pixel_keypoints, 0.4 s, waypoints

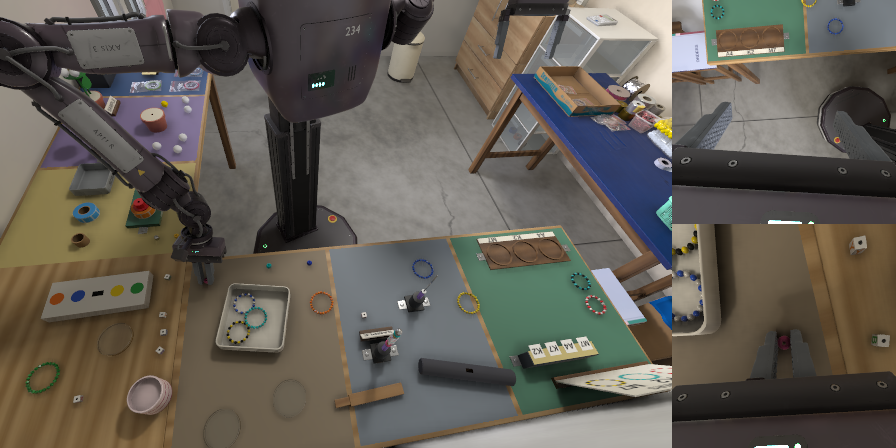R -340 143 812, -8 85 52, -100 -5 -6, 13. L 440 -400 726, 0 86 51, -100 0 0, 110. Base. Camera 794, 8 -56 -82

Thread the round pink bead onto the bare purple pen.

R373512442384573447376573447 L703151500658244500713244500 B500500500
